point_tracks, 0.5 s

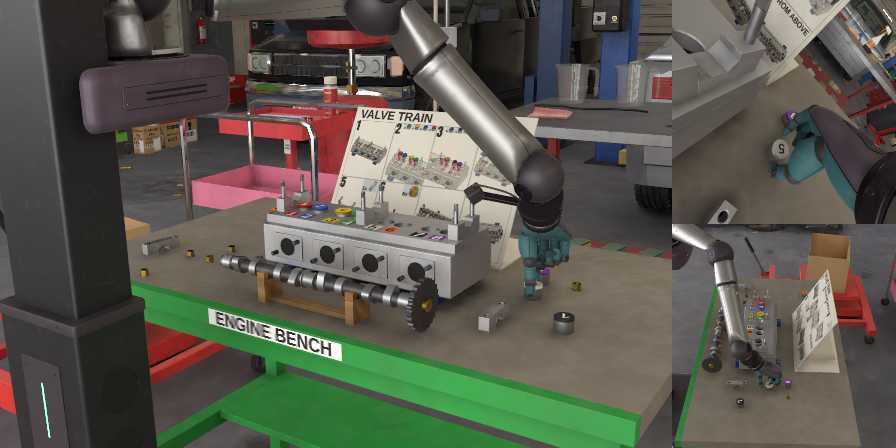R 333 98 1360, 3 96 28, 36 -27 89, 31, tips 15 15 124, 15 78 125, 6 44 74, -10 40 66, -21 39 59. Base. Camera 499, -3 -96 -27
0: (535.3, 212.3, 1.327)
1: (530.2, 285.9, 1.337)
2: (534.5, 275.9, 1.383)
3: (0.015, 0.015, 0.124)
4: (0.015, 0.078, 0.125)
5: (0.006, 0.044, 0.074)
6: (-0.010, 0.040, 0.066)
7: (-0.021, 0.039, 0.059)
base: (0.000, 0.000, 0.000)

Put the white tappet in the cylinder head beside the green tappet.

0: (535.3, 212.7, 1.327)
1: (530.5, 286.0, 1.339)
2: (534.6, 276.5, 1.382)
3: (0.015, 0.017, 0.125)
4: (0.015, 0.077, 0.125)
7: (-0.021, 0.039, 0.060)
